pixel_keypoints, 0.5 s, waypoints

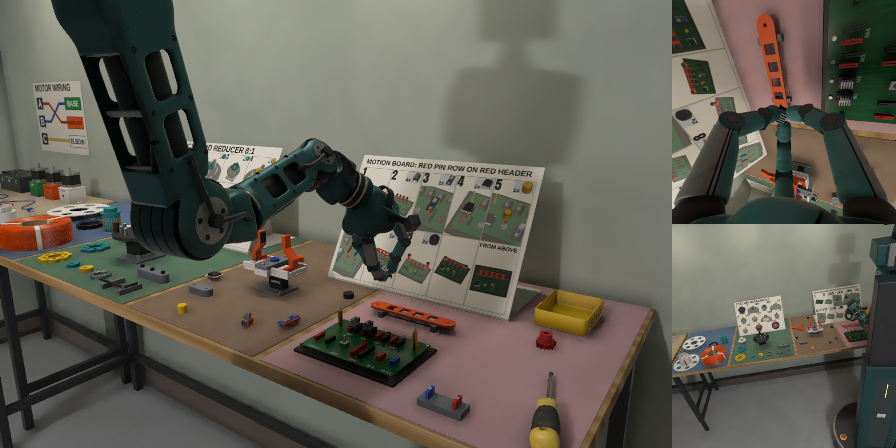R 83 79 944, 24 83 50, -94 34 -11, 10, tips 0 -13 152, 11 6 152, -12 7 152. Base. Camera 414, -2 -97 -24

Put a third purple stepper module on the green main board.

R532481503551563502540569503t500509496i490493494m510493493 B494500487
